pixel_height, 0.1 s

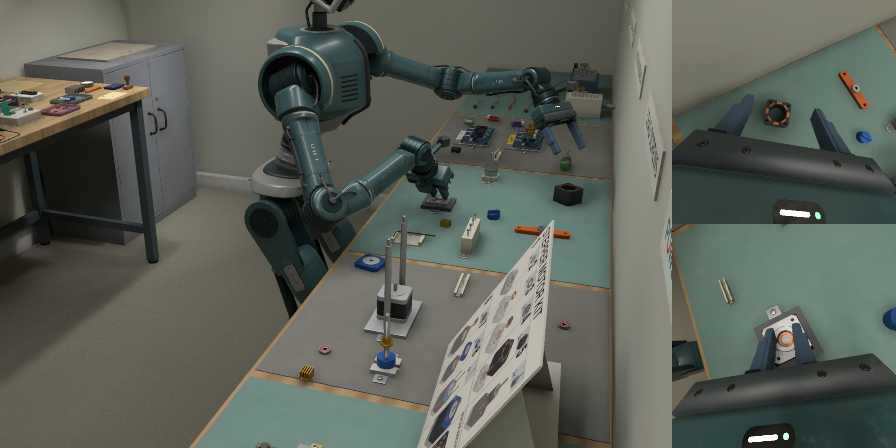R 270 680 1778, 39 73 56, 82 0 -57, 23. L 606 566 1817, 34 73 -59, -86 0 -50, 80. Base. Camera 714, 0 40 92, 100 0 0

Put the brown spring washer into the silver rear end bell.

R438192033500500500512 L568146148 B500500500
